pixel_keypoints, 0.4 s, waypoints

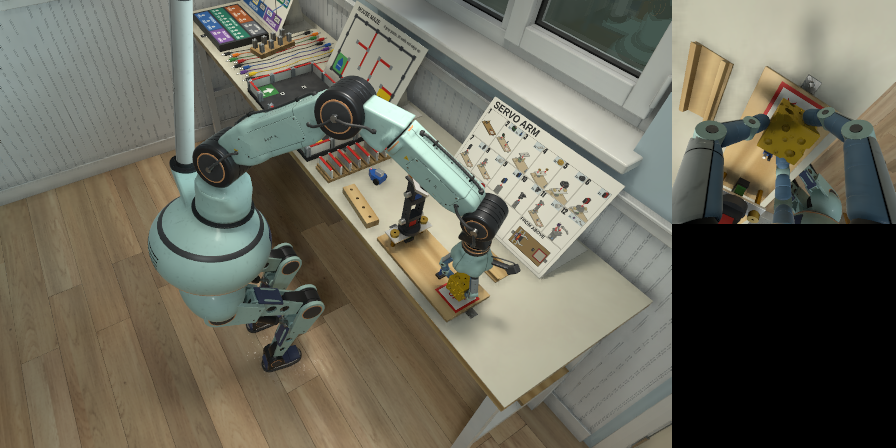R 312 137 1106, 7 60 80, -85 46 -27, 47, tips 0 -27 144, 30 16 146, -30 16 146. Base. Camera 1734, 2 -66 -75

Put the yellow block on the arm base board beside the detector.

R634544503634576501618592505t500502499i482497495m519496494 B500500500
